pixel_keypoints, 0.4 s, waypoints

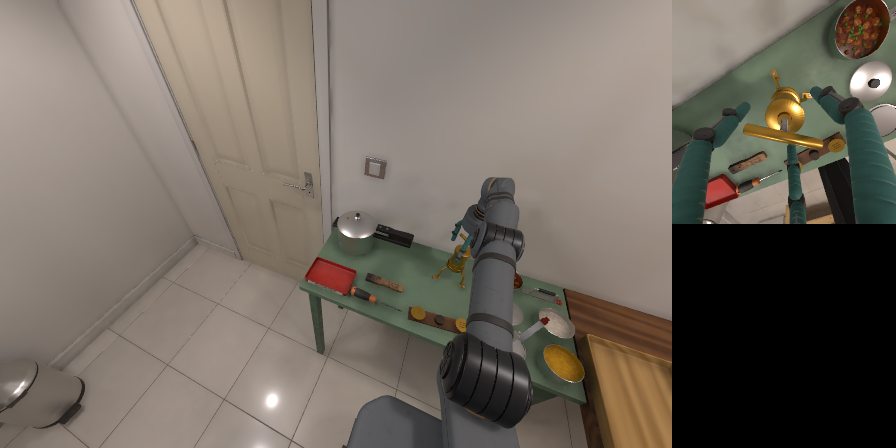R 478 99 956, 4 66 75, 98 11 -15, 103. Base. Camera 918, 0 -70 -71

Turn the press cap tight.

R638508501616551466635525535 B500500500
